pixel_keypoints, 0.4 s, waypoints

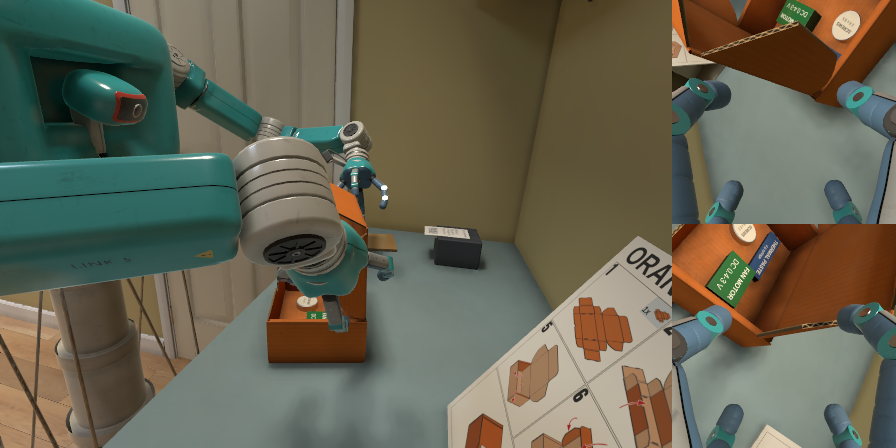R 6 67 430, 19 38 91, 98 -11 -16, 90, tips 0 -52 123, 52 0 123, 0 52 123, -52 0 123. L 51 -38 769, -1 84 -54, -98 10 16, 91, tips 0 52 123, 52 0 123, 0 -52 123, -52 0 123. Base. Camera 373, 2 -95 -30

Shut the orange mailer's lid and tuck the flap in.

R488533499472574508553583488i500500500m500500500 L523413498500474485552471507t500500501i500500500m500500500r500500500 B500500500
